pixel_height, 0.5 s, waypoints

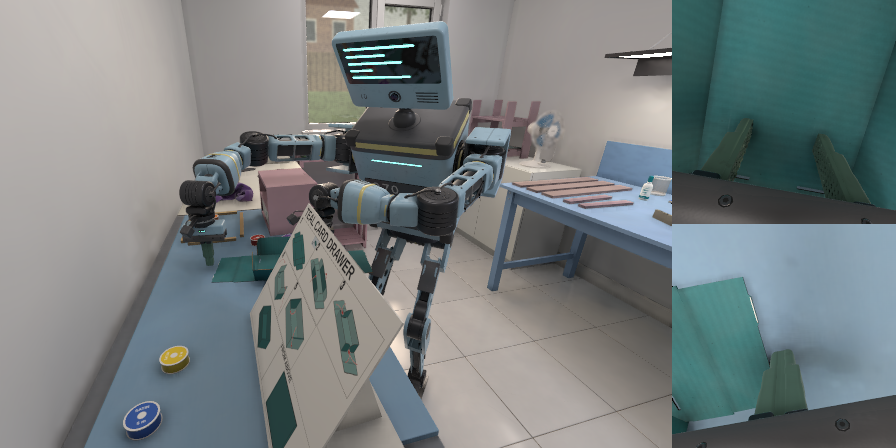R -371 470 852, 1 100 1, -99 1 -13, 0. L -68 482 880, -18 98 -2, -13 0 99, 60. Base. Camera 509, 0 38 92, 100 -1 0

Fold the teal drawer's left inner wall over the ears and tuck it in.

R213265021500500500500 L312264010501500499500 B500500500
